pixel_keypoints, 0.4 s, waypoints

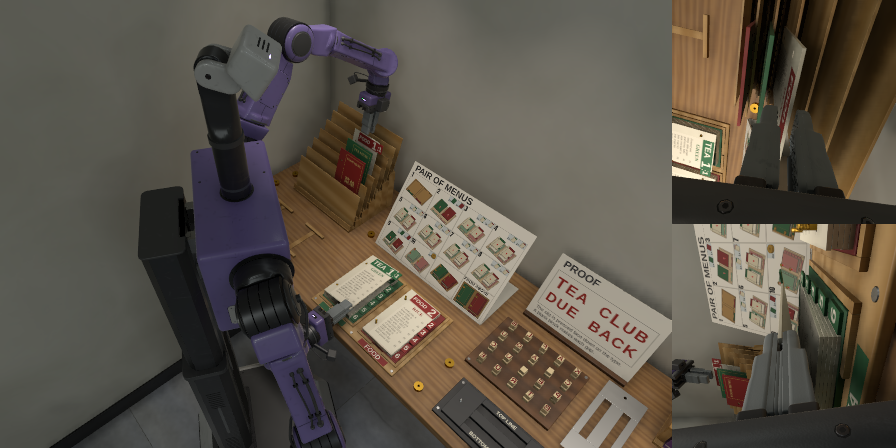R 29 231 1346, 75 -48 46, 12 78 62, 2. L 102 -300 1512, -15 78 61, 73 -33 60, 13. Base. Camera 1177, 0 -70 -72

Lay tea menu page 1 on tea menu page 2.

R477659501509619503510624499 L536317514533367513525370514 B500500500
